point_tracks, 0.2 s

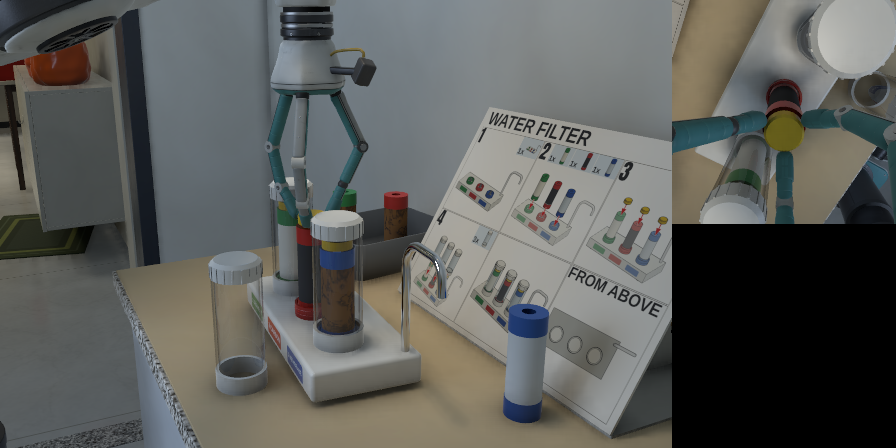R -30 -14 871, 1 96 29, -94 11 -33, 33, tips 0 -23 199, 20 12 200, -19 12 199. Base. Camera 409, -1 -96 -29
0: (308.0, 111.5, 0.836)
1: (331.1, 208.8, 0.879)
2: (289.3, 213.6, 0.862)
3: (0.000, -0.023, 0.199)
4: (0.020, 0.012, 0.200)
5: (-0.019, 0.012, 0.199)
base: (0.000, 0.000, 0.000)

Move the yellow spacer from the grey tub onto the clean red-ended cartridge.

0: (306.1, 93.8, 0.827)
1: (333.3, 192.6, 0.872)
2: (283.5, 197.8, 0.852)
3: (0.000, -0.029, 0.199)
4: (0.025, 0.015, 0.200)
5: (-0.025, 0.015, 0.199)
